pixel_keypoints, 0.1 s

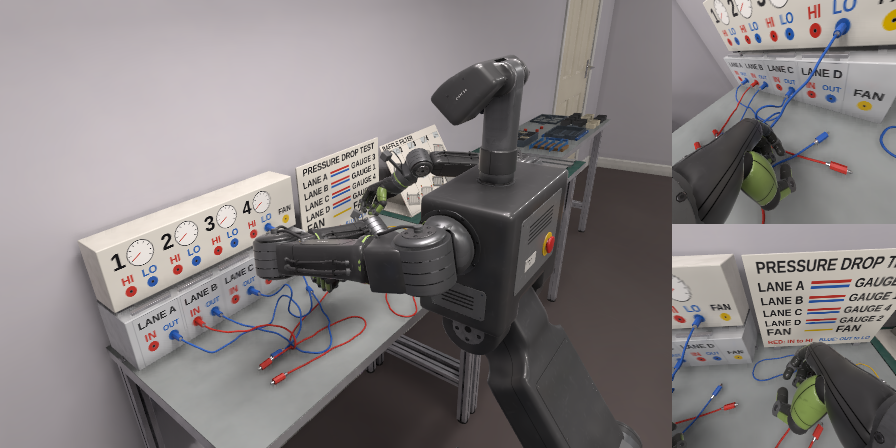R 92 -25 1368, -42 91 3, -48 -24 84, 4, tips 18 33 106, 18 61 108, 6 43 74, -10 40 67, -21 39 60. L -15 166 1247, -3 71 70, 97 -15 19, 4, tips 18 -33 106, 18 -61 108, 6 -43 74, -10 -40 66, -21 -39 60. Base. Camera 738, -6 -91 -42

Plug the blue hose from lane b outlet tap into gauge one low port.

R546432500532487500527485500t500500500i500500500m500500500r500500500l500500500 L494541547496583543488586541t500500500i500500500m500500500r500500500l500500500
